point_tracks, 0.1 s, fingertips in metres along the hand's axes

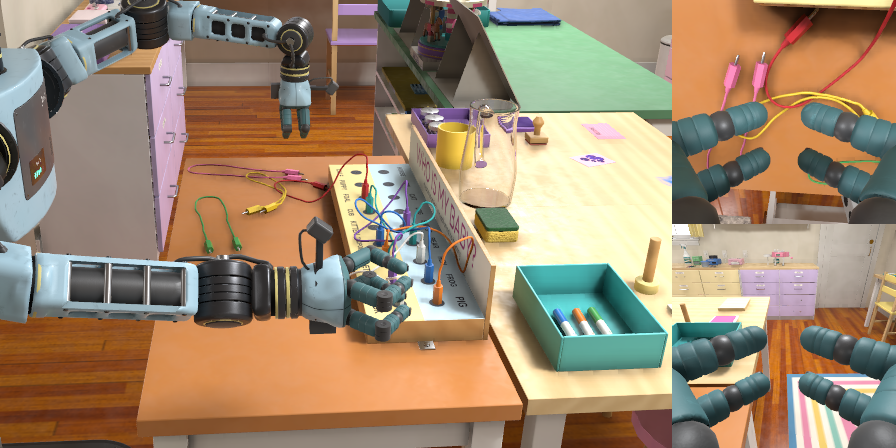R 92 75 959, 100 -2 9, 9 42 -90, 19, tips 19 -18 109, 19 18 109, -19 18 109, -19 -18 109. L -89 -182 1770, -3 89 46, 12 46 -88, 19, tips 19 18 109, 19 -18 109, -19 -17 109, -19 18 109. Base. Camera 696, 2 -91 -42
0: (310.9, 290.9, 0.948)
1: (411.6, 280.0, 0.977)
2: (417.6, 296.5, 0.942)
3 thumb: (0.019, -0.018, 0.109)
4 index: (0.019, 0.018, 0.109)
5 middle: (-0.019, 0.018, 0.109)
6 ring: (-0.019, -0.018, 0.109)
10: (293.6, 83.6, 1.715)
11: (293.8, 141.2, 1.753)
12: (292.3, 134.4, 1.788)
13 thumb: (0.019, 0.018, 0.109)
14 index: (0.019, -0.018, 0.109)
15 middle: (-0.019, -0.017, 0.109)
16 ring: (-0.019, 0.018, 0.109)
base: (0.000, 0.000, 0.000)

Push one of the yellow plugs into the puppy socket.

0: (310.6, 291.0, 0.948)
1: (411.4, 280.1, 0.977)
2: (417.4, 296.5, 0.942)
3 thumb: (0.019, -0.018, 0.110)
4 index: (0.019, 0.017, 0.109)
6 ring: (-0.019, -0.019, 0.109)
10: (300.6, 90.3, 1.749)
11: (299.3, 146.3, 1.791)
12: (301.8, 139.2, 1.824)
13 thumb: (0.019, 0.017, 0.108)
